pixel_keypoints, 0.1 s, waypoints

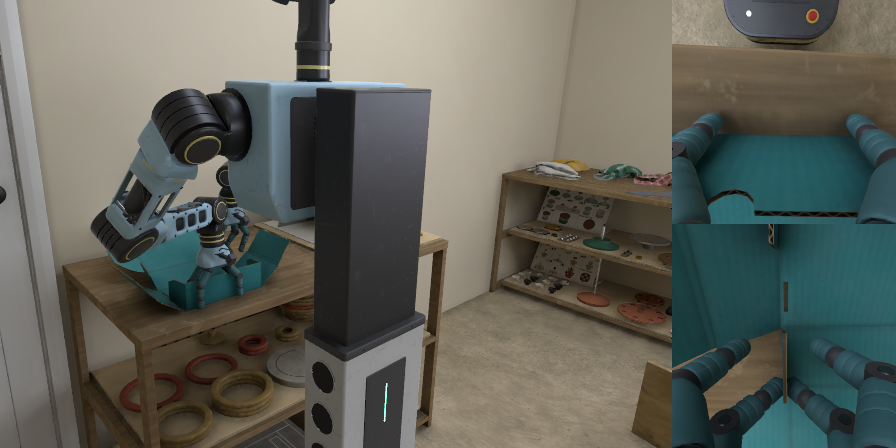R -313 67 1476, -12 92 37, -72 18 -67, 46, tips 18 -34 132, 19 28 131, -19 7 131, -19 -6 130. L -301 181 1298, 3 97 24, -71 19 -67, 97, tips 18 57 132, 19 -56 132, -19 -57 131, -19 60 130. Base. Camera 565, 2 -96 -28

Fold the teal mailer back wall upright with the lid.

R397476489406532487387539486t500499500i500500500m500460465r500538467 L376544504361623502401603502t500499500i500500500m500501501r500497502 B500500500
